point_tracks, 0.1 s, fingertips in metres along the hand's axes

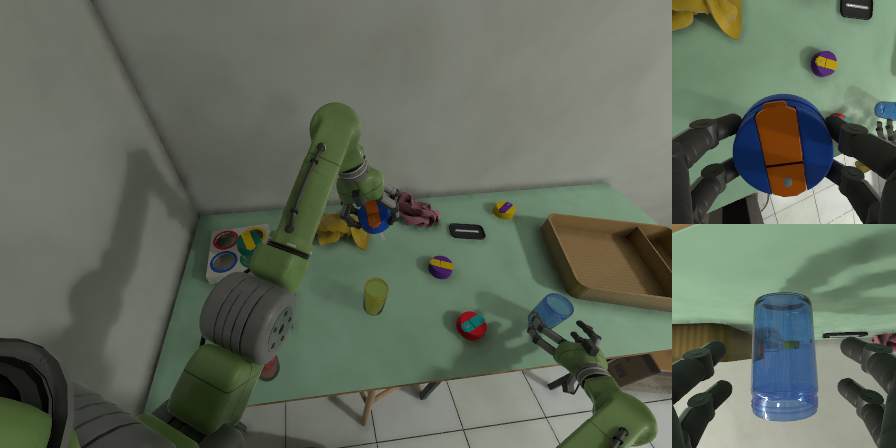R 580 269 759, 21 -35 91, -97 -16 16, 88, tips 18 -52 147, 18 52 147, -18 53 146, -18 -52 147. L 87 -19 658, 35 53 77, 93 -13 -34, 61, tips 19 37 146, 18 -40 146, -18 -37 146, -18 36 146. Base. Camera 810, 0 -69 -73
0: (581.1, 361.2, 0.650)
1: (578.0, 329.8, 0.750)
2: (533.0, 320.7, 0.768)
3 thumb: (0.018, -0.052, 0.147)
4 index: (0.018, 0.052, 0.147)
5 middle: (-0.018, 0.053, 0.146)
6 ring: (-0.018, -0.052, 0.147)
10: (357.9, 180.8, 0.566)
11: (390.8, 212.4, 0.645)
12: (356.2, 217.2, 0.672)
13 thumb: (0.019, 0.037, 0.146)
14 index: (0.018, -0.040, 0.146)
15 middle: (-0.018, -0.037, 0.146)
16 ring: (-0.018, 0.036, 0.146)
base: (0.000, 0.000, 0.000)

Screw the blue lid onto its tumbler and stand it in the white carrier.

0: (574.3, 350.4, 0.676)
1: (572.1, 321.6, 0.777)
2: (528.7, 312.9, 0.794)
5 middle: (-0.018, 0.052, 0.147)
6 ring: (-0.018, -0.053, 0.147)
10: (358.0, 180.8, 0.566)
11: (387.6, 212.8, 0.647)
12: (359.4, 216.7, 0.669)
13 thumb: (0.018, 0.001, 0.132)
14 index: (0.020, 0.014, 0.122)
15 middle: (-0.016, 0.014, 0.123)
16 ring: (-0.016, -0.014, 0.124)
